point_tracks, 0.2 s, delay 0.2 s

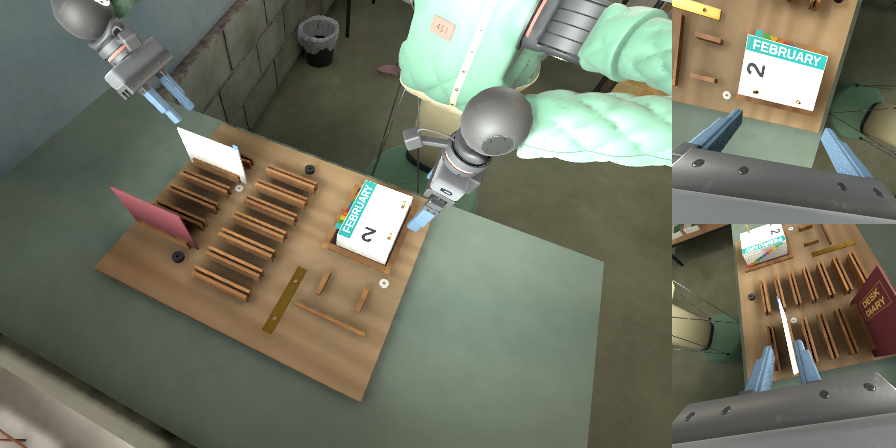R -301 -221 741, 56 64 53, -44 77 -47, 29. L 160 -45 683, -24 43 87, 41 -77 49, 110. Base. Camera 1530, 2 -53 -85
0: (128.0, 55.6, 0.678)
1: (187.9, 101.5, 0.752)
2: (172.1, 117.3, 0.730)
10: (459.4, 159.3, 0.578)
11: (434.3, 172.3, 0.715)
12: (413.3, 225.9, 0.651)
base: (0.000, 0.000, 0.000)

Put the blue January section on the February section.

0: (124.3, 55.3, 0.676)
1: (183.5, 102.0, 0.754)
2: (168.1, 117.5, 0.730)
10: (459.5, 159.3, 0.578)
11: (434.4, 172.2, 0.714)
12: (413.3, 225.8, 0.650)
